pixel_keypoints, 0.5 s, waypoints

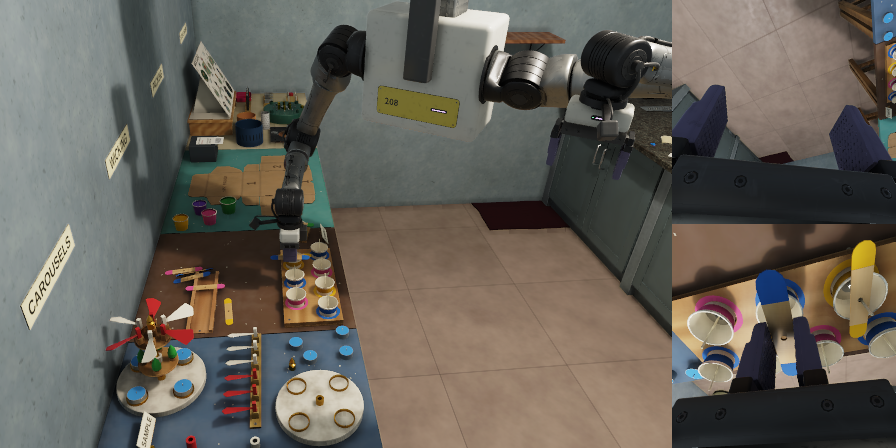R -132 88 1535, -3 85 52, -5 -53 85, 20. L 422 -105 903, -3 85 53, -88 -27 39, 94. Base. Camera 1000, 3 -85 -53

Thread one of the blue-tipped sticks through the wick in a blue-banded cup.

R457501502458558504458549499 L766303500711396500782418500 B500500500
